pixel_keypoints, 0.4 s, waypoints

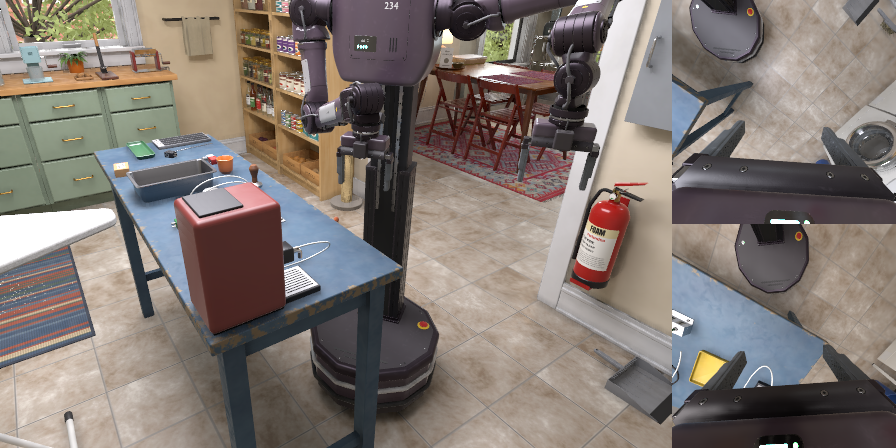R 70 -106 1131, -1 88 47, 93 18 -32, 110. L 455 -94 941, -1 88 47, 93 18 -32, 110. Base. Camera 612, 1 -89 -46

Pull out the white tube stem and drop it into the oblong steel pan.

R528367500503431500551442499 L728349499
